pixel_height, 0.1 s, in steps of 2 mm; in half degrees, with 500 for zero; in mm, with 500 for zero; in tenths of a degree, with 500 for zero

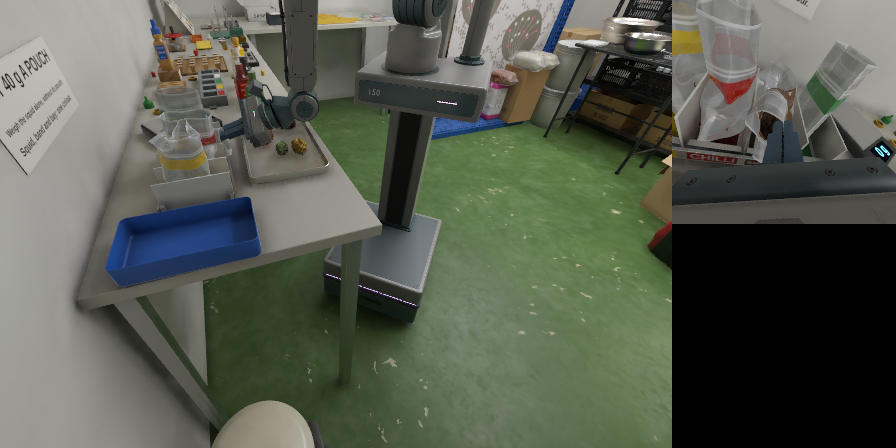R -286 336 714, -94 33 -10, -26 -48 84, 0. Base. Camera 1236, 0 66 75, 100 0 0

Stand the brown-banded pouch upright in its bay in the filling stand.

R218132453497500496499 B500500500
